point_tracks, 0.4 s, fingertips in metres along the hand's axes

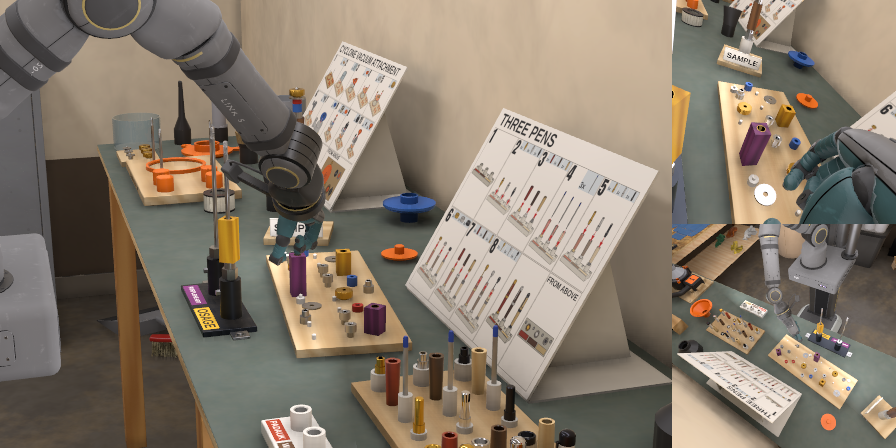R -63 47 1483, -30 85 44, 53 -24 81, 16, tips 14 20 90, 14 59 92, 5 37 63. Base. Camera 1339, -1 -96 -28
0: (313.8, 180.2, 1.430)
1: (280.1, 262.2, 1.468)
2: (295.2, 255.1, 1.497)
3 thumb: (0.014, 0.020, 0.090)
4 index: (0.014, 0.059, 0.092)
5 middle: (0.005, 0.037, 0.063)
base: (0.000, 0.000, 0.000)

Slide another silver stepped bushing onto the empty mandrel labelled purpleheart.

0: (329.7, 222.7, 1.432)
1: (298.2, 304.3, 1.471)
2: (314.4, 296.6, 1.499)
3 thumb: (0.014, 0.019, 0.090)
4 index: (0.014, 0.060, 0.092)
